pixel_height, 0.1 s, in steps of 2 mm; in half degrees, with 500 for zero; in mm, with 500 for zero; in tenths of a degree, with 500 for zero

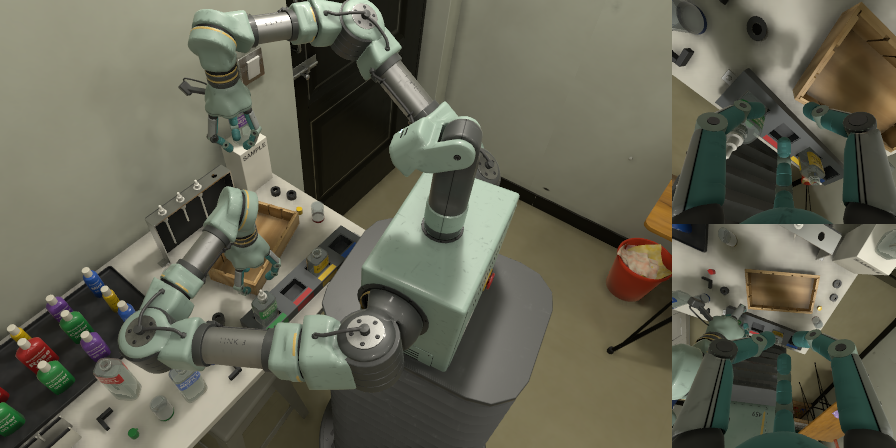R -221 687 806, 0 100 0, 73 0 68, 24, tips 0 -20 146, 17 10 146, -17 10 147. L -206 949 640, -1 100 1, -63 -1 78, 50, tips 0 33 147, 29 -17 147, -29 -16 146. Base. Camera 1958, -1 77 64, 100 2 0

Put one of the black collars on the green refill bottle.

R236140635500500500499t500500500i500500500m500500500 L227296490499456499500t500499500i499500500m500500500 B500500500
